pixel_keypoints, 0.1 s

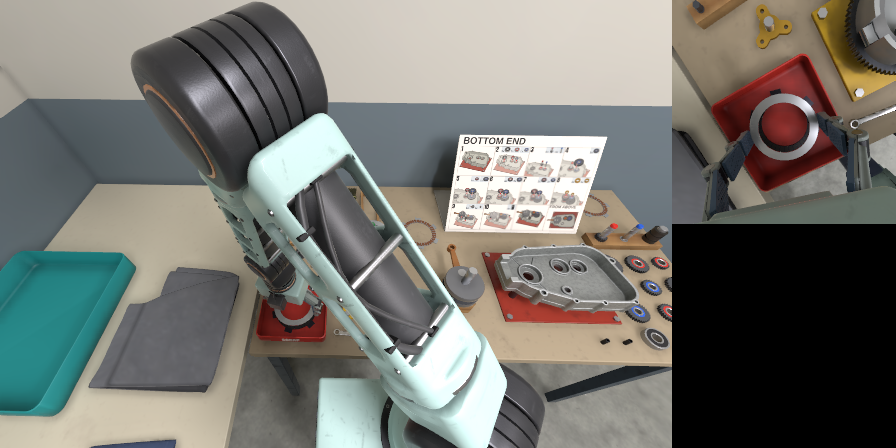R -107 206 750, 3 53 85, 96 20 -17, 108. Base. Camera 753, 0 -63 -77

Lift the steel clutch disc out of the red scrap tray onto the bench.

R452579466438597470482615469 B500500500
